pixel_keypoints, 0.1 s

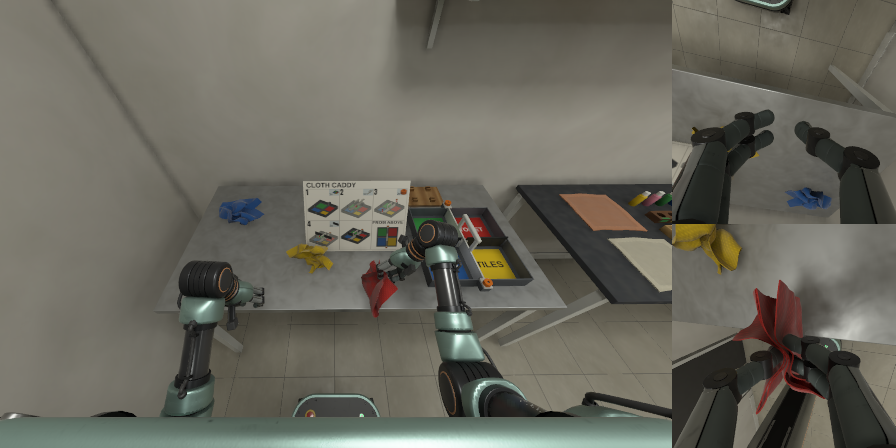R 152 168 715, -43 60 68, 90 28 32, 0, tips 0 -8 145, 12 7 147, -12 8 146. L -247 220 636, 0 49 87, -98 15 -8, 20, tips 0 19 146, 12 -18 146, -12 -18 146. Base. Head 0 49. Camera 1610, 0 -66 -75

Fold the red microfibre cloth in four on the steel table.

R570549500543576500549578500t500506498i500494498m500497499 L396600500t500500500i500500500m500500500 B500500500
